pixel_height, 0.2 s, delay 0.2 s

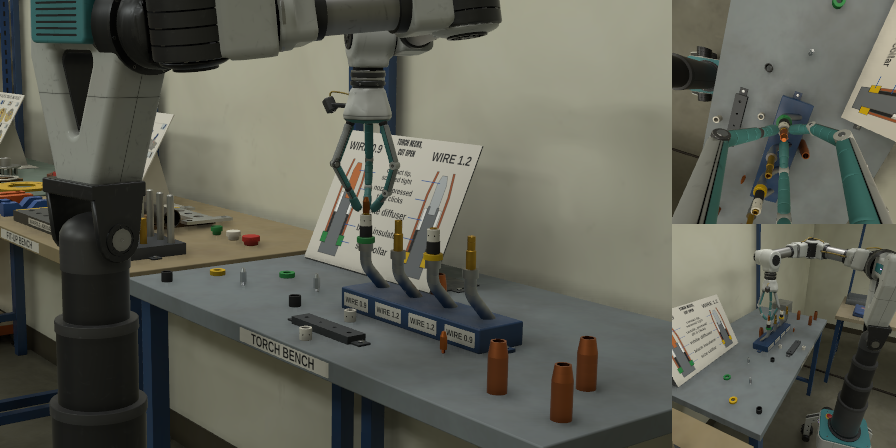R 55 290 1914, 0 100 0, 91 0 41, 18, tips 0 -15 199, 13 8 199, -14 8 199. Base. Camera 482, 0 17 99, 100 -1 0

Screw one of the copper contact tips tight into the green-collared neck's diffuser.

R365203193500397500491t500505500i496497500m504498500
